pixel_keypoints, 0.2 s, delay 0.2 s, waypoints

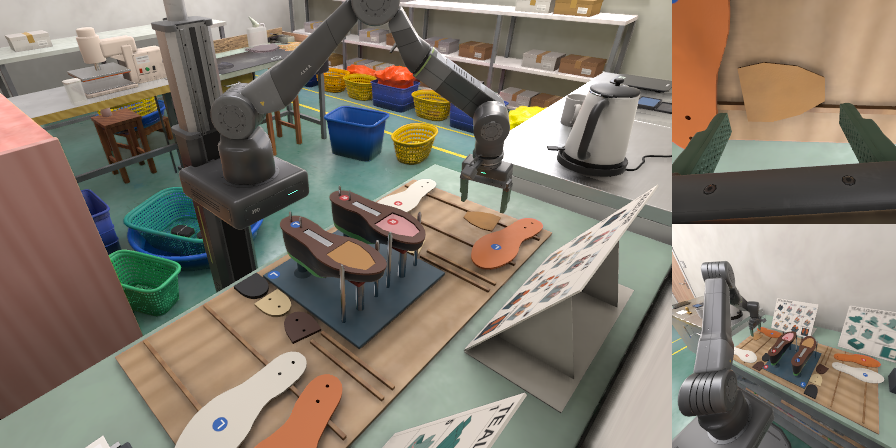R 382 -57 1091, 15 75 64, -78 -31 54, 93. Base. Camera 650, -3 -83 -56

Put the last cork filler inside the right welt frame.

R648421513 B500500500
